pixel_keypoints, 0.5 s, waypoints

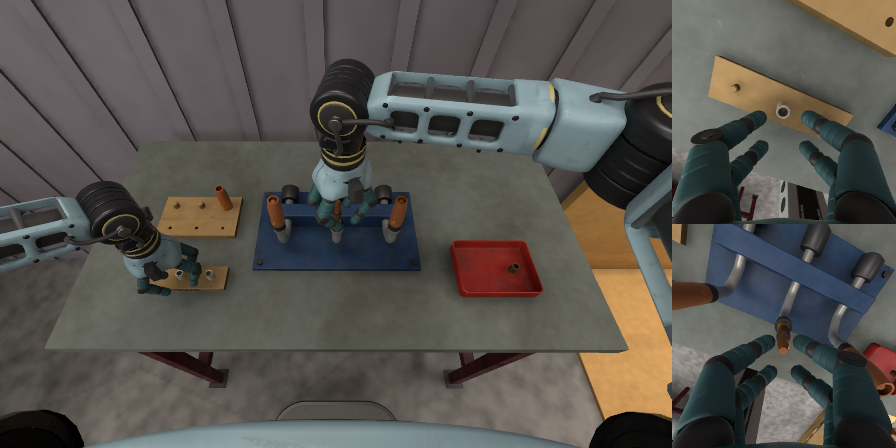R 10 -18 548, 0 55 83, 92 -34 22, 17, tips 19 -16 131, 19 17 131, -19 15 130, -19 -15 130. L -310 105 627, 0 55 84, 92 -32 21, 34, tips 19 25 131, 19 -25 131, -19 -25 131, -19 25 131. Base. Head 0 57. Camera 632, 0 -55 -84

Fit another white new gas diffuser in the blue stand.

R490404506485467529500490482t500500500i500500500m500502501r500498501 L312534500354572499329585501i500500500m500500500r500500500 B500500500
